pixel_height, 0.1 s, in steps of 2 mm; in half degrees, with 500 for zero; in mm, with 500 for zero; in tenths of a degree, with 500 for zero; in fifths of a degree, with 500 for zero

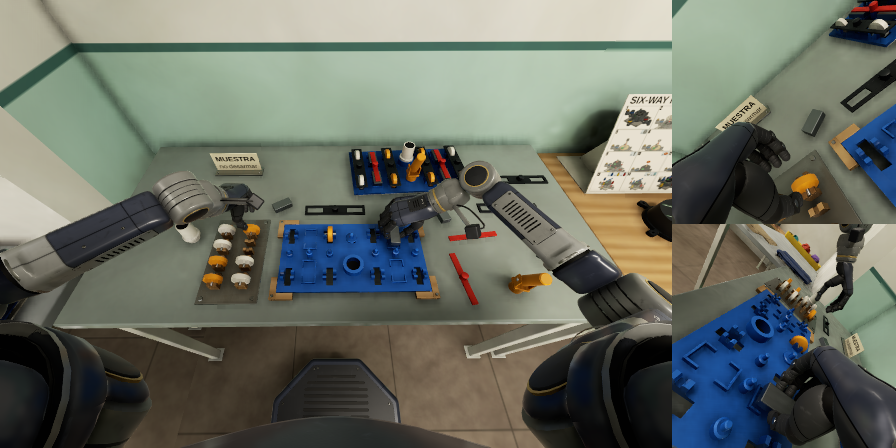R 155 561 359, -15 99 6, -99 -15 -7, 23, tips 15 26 124, 21 64 125, 4 64 125, -12 62 122, -27 61 109. L -229 516 383, -1 100 1, -4 1 -100, 40, tips 15 -19 124, 21 -75 125, 4 -74 126, -13 -75 122, -27 -77 110. Base. Head 0 55. Camera 1446, 0 82 57, 100 0 0

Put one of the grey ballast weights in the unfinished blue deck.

R393234441500500500485t499521494i500488496m501494498r500496498l500501500 L246216465500500500501t500500500i500500500m500500500r500500500l500500500 B500500500 E500500
